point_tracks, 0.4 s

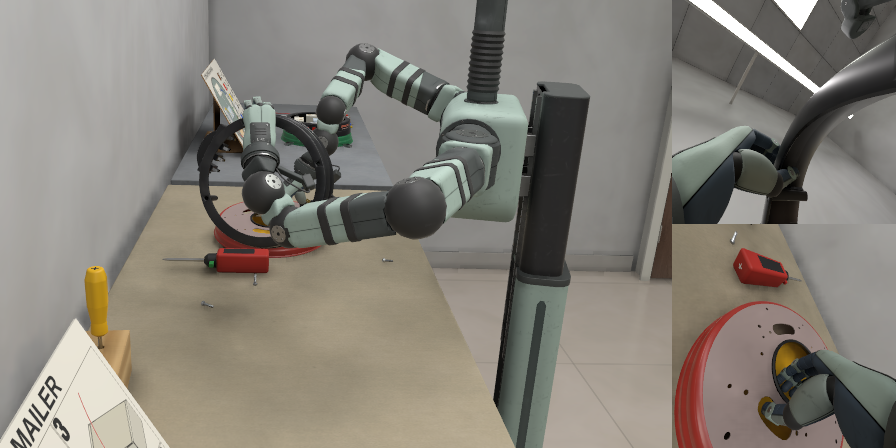R -104 -7 1735, 8 89 46, -95 21 -25, 25, tips 12 20 105, 17 58 106, 3 58 106, -10 59 102. L -137 -196 1343, -19 -30 93, -4 95 30, 0, tips 13 -35 103, 17 -45 104, 3 -45 103, -10 -43 101. Base. Camera 611, 5 -94 -33
0: (285.4, 173.3, 1.680)
1: (300.0, 218.0, 1.740)
2: (281.7, 222.0, 1.729)
3: (0.012, 0.020, 0.105)
4: (0.017, 0.058, 0.106)
5: (0.003, 0.058, 0.106)
6: (-0.010, 0.059, 0.102)
10: (267.2, 127.1, 1.231)
11: (260.0, 121.0, 1.346)
12: (260.1, 110.0, 1.340)
13: (0.013, -0.035, 0.103)
14: (0.017, -0.045, 0.104)
15: (0.003, -0.045, 0.103)
16: (-0.010, -0.043, 0.101)
base: (0.000, 0.000, 0.000)

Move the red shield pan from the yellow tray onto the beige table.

0: (285.5, 173.2, 1.680)
1: (297.0, 218.6, 1.739)
2: (284.7, 221.3, 1.731)
3: (0.013, 0.027, 0.105)
4: (0.017, 0.049, 0.106)
5: (0.003, 0.048, 0.106)
6: (-0.010, 0.051, 0.102)
10: (267.3, 126.7, 1.231)
11: (260.1, 120.8, 1.346)
12: (260.2, 109.8, 1.340)
13: (0.015, -0.056, 0.092)
14: (0.016, -0.028, 0.095)
15: (0.004, -0.041, 0.101)
16: (-0.010, -0.041, 0.100)
